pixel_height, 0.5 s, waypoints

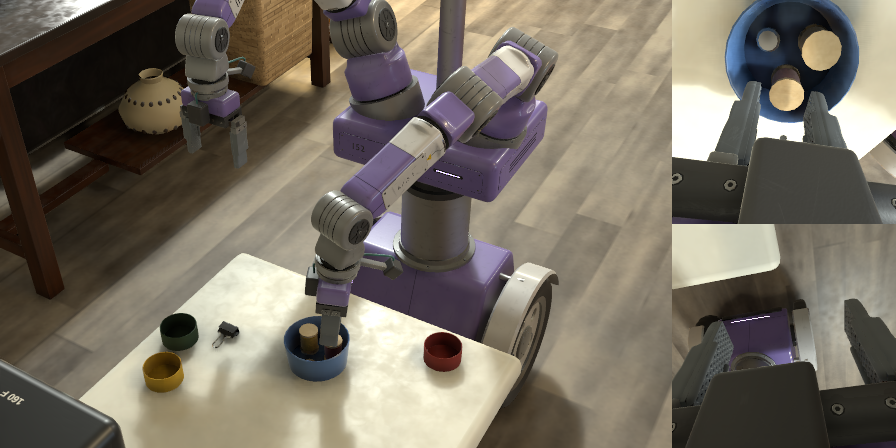R -236 824 1335, 0 100 0, -85 0 52, 94. L -33 981 1034, -10 99 2, 12 -1 99, 38. Camera 1059, -1 60 80, 100 2 0

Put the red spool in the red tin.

R216151235 L327339048500500500500
